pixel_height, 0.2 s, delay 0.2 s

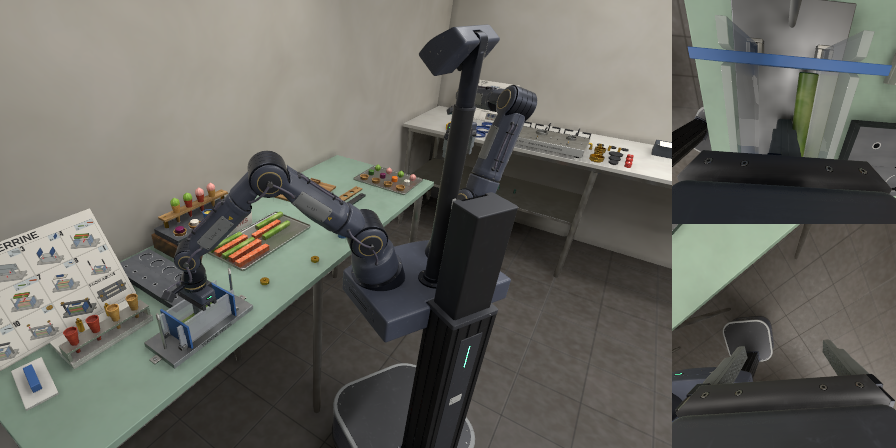R 501 573 1570, 0 100 0, 90 0 44, 110. L -367 856 902, 0 100 0, -82 0 57, 0. Base. Camera 888, 2 50 86, 100 -3 0

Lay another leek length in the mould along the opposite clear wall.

R456152315 L199314047500500500501 B500500500
